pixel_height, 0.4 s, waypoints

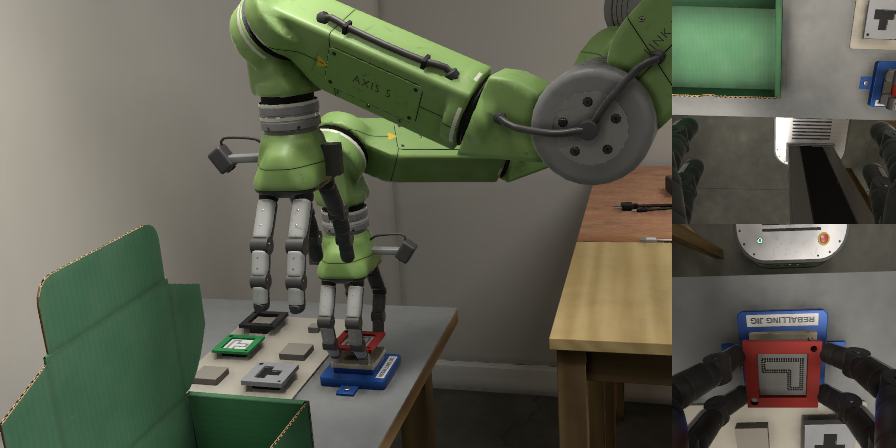R -15 444 1057, 0 100 0, -34 0 -94, 53, tips 18 -35 146, 18 34 146, -18 33 146, -18 -36 146. L -56 278 845, 0 100 0, 33 0 94, 126, tips 18 74 147, 18 -74 147, -18 -74 147, -18 74 147. Base. Camera 495, -2 26 96, 100 9 0

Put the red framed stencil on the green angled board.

R355343045500497500485t500510498i500484497m500483496r500516497 L306272217 B500500500
